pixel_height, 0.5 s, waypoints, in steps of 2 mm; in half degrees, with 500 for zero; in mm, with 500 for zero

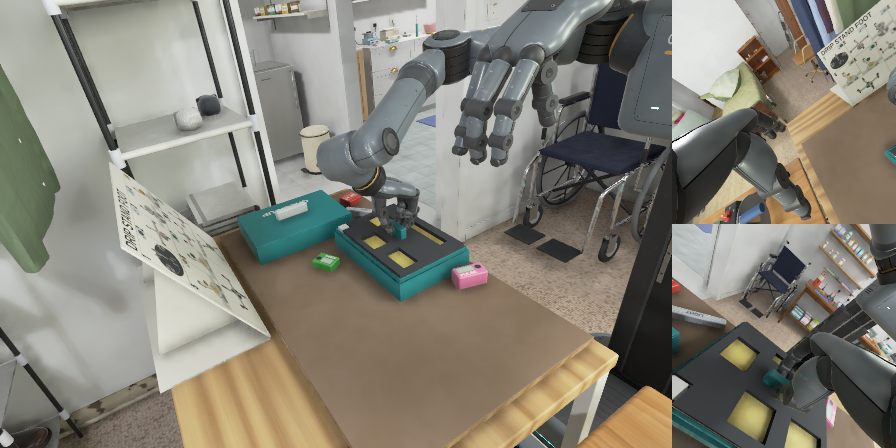R 70 422 693, 4 100 2, 85 -5 52, 8, tips 17 34 123, 25 59 124, 6 58 124, -14 43 56. L 165 143 399, 0 100 0, 86 0 51, 96, tips 17 13 122, 29 -106 123, 6 -107 125, -18 -107 121. Camera 1330, -6 50 86, 99 13 0

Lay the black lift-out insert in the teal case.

R395226452500500500492t500499500i500499500m500499500r500499500 L510128594
